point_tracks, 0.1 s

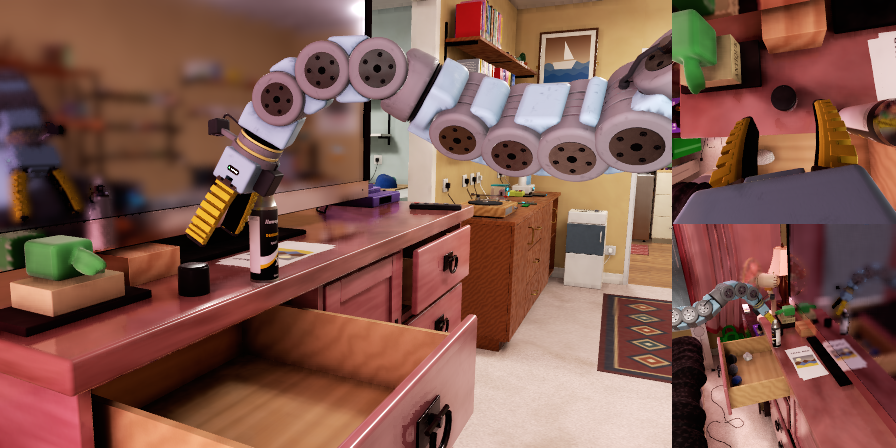R -177 14 800, -49 82 30, 33 -14 93, 70. Base. Camera 1262, 0 -99 -15
0: (249.7, 162.1, 0.764)
1: (195.7, 237.5, 0.758)
2: (229.1, 227.7, 0.842)
base: (0.000, 0.000, 0.000)

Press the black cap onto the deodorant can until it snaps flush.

0: (250.0, 162.2, 0.765)
1: (196.0, 237.4, 0.758)
2: (229.2, 227.7, 0.842)
